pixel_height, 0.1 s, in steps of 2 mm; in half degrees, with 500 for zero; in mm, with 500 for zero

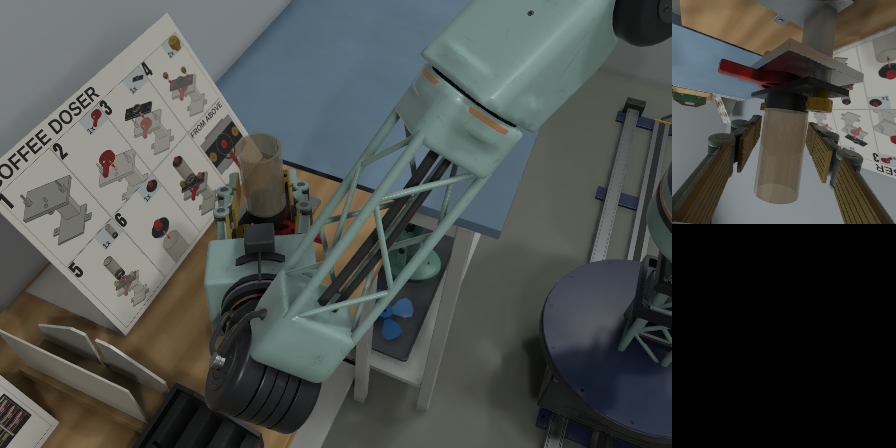R -100 636 595, -9 26 96, -100 0 -10, 66. Camera 1629, 0 77 64, 100 0 0

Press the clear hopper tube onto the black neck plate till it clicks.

R263189496499500500512
